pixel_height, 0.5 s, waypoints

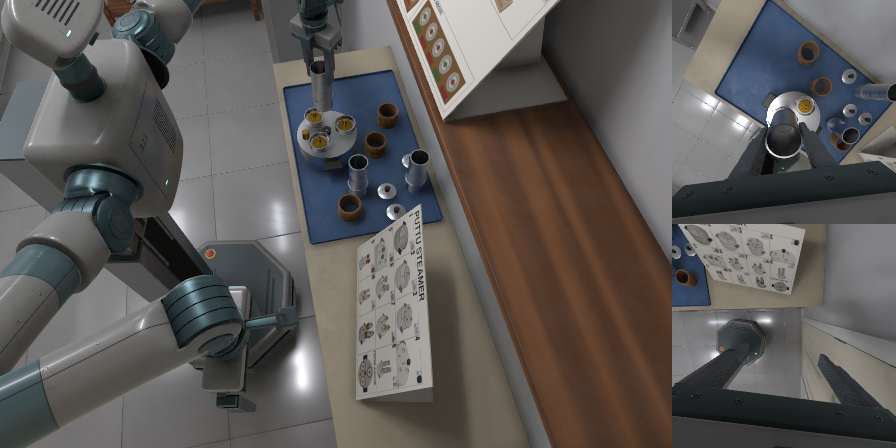R -163 735 142, 0 100 0, 1 0 -100, 128. L -75 911 950, 2 100 0, 81 -1 -59, 56. Base. Camera 1209, -3 88 47, 100 4 0

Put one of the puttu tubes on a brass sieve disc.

R250360474 L309080277500500501487 B500500500
